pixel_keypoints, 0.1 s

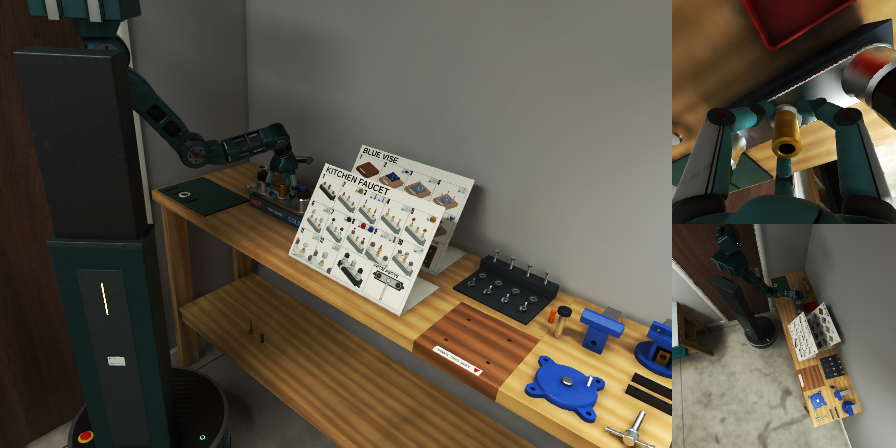R -183 -104 1757, -5 89 45, -21 43 -88, 35, tips 0 -23 152, 23 13 152, -25 15 152. Base. Camera 791, 5 -89 -45

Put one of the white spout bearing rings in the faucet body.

R447406500450449502445460497t500499500i501500500m499500500 B500500500
